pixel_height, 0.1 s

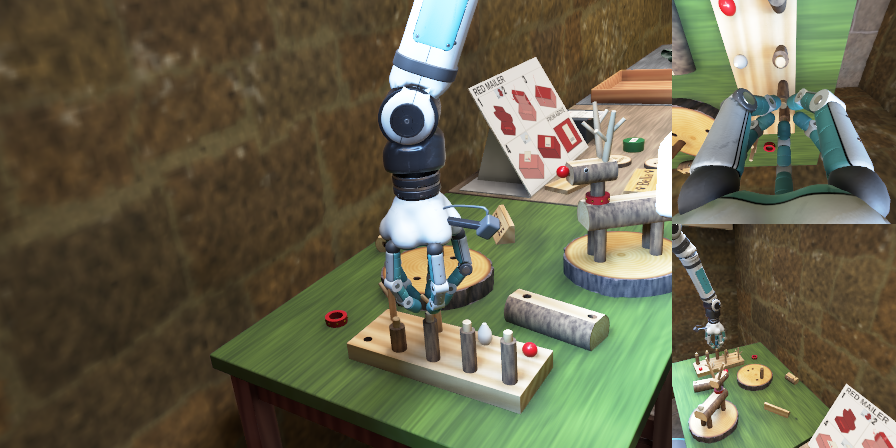R 67 417 755, 0 100 0, -100 0 8, 24, tips 0 -20 146, 19 -6 146, 12 16 147, -12 16 146, -19 -6 146. Base. Camera 544, -5 36 93, 99 13 0

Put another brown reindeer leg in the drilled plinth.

R426304115t500501500i500500500m500500500r500500500l500500500
